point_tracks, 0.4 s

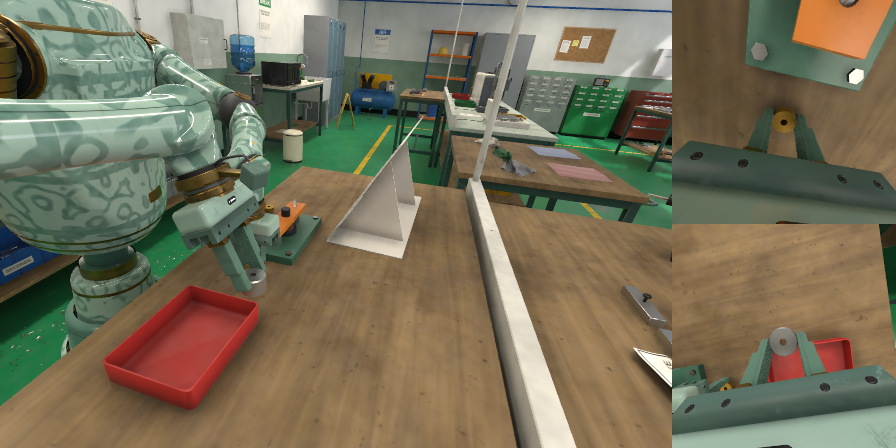R -121 69 469, 31 89 34, -24 42 -88, 34. L -176 89 695, -6 89 46, 96 17 -21, 29. Base. Camera 425, 6 -89 -46
0: (211.0, 193.6, 0.428)
1: (256.9, 262.4, 0.493)
2: (238.7, 283.7, 0.445)
10: (246.9, 213.9, 0.641)
11: (261.0, 268.4, 0.690)
12: (239.6, 263.7, 0.700)
base: (0.000, 0.000, 0.000)

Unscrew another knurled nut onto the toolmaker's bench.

0: (210.9, 193.0, 0.428)
1: (251.5, 268.2, 0.477)
2: (244.8, 276.0, 0.460)
10: (247.0, 213.2, 0.641)
11: (265.1, 268.6, 0.689)
12: (235.8, 262.1, 0.703)
